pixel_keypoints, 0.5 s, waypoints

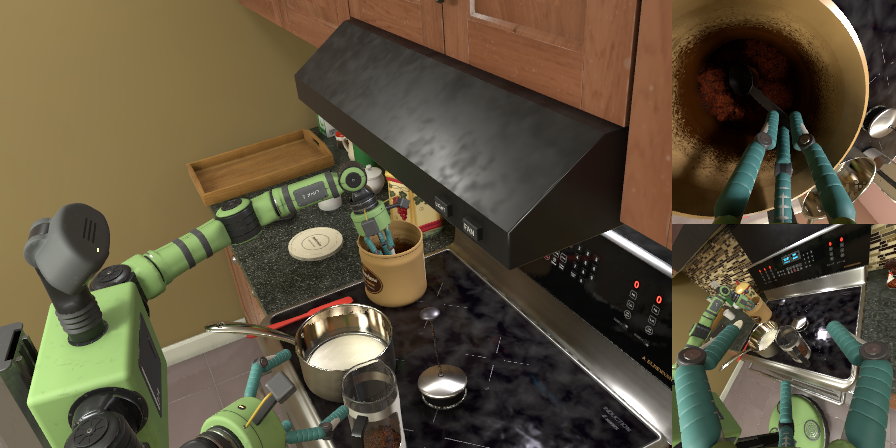R -37 217 787, 56 -20 81, 83 14 -54, 102. L 129 89 1505, 40 87 29, 74 -12 -66, 16. Camera 983, -15 -84 -52

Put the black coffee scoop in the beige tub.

R406824500432734501512777498 L534494503556558506549559498
